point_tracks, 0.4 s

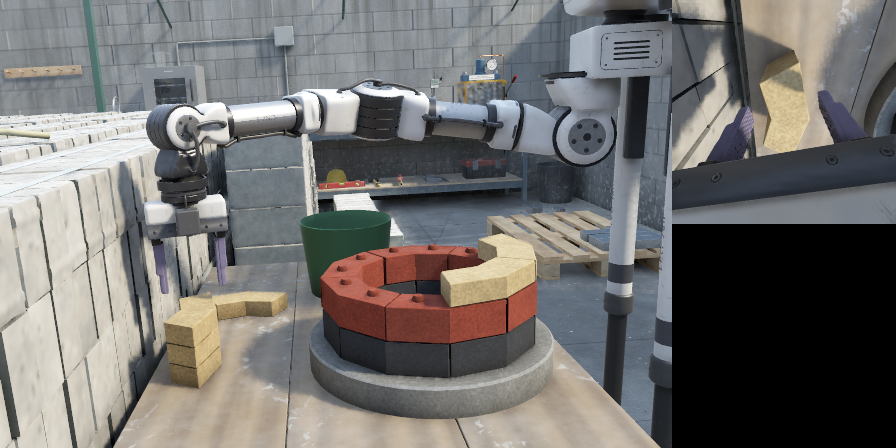R -211 83 909, 6 97 22, 95 -12 27, 72. Base. Camera 389, -5 -97 -22
0: (183.4, 199.4, 0.883)
1: (160.3, 283.8, 0.896)
2: (223.6, 275.0, 0.921)
base: (0.000, 0.000, 0.000)

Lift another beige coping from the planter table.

0: (185.5, 214.7, 0.888)
1: (162.4, 298.3, 0.902)
2: (225.3, 289.1, 0.927)
